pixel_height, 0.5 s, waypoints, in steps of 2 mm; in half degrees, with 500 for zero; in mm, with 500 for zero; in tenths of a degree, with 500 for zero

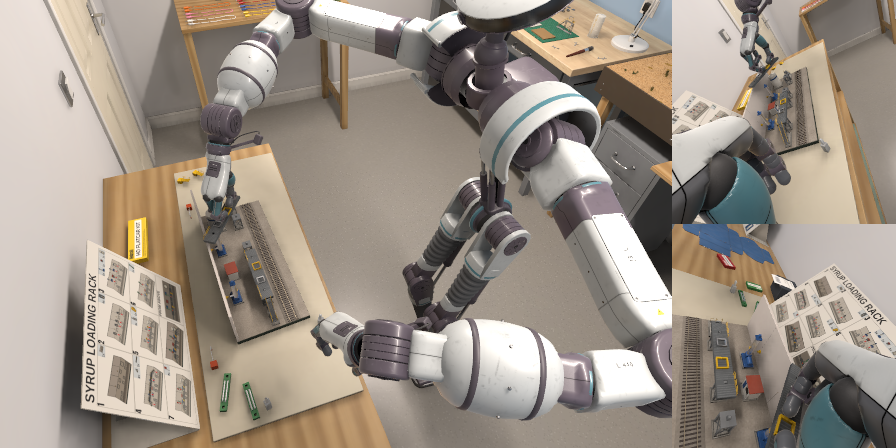R -317 909 886, 0 100 3, -29 3 -96, 8, tips 24 37 133, 27 75 136, 8 55 78. L 10 877 434, 0 100 0, 68 0 -73, 51, tips 22 -22 153, 30 -93 155, 6 -94 155. Base. Camera 1958, -1 74 68, 100 1 0

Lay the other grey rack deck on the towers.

R234209509501434498492t501505498i501495498m500500500 L343356541500500500500t500501500m500500500 B500500500
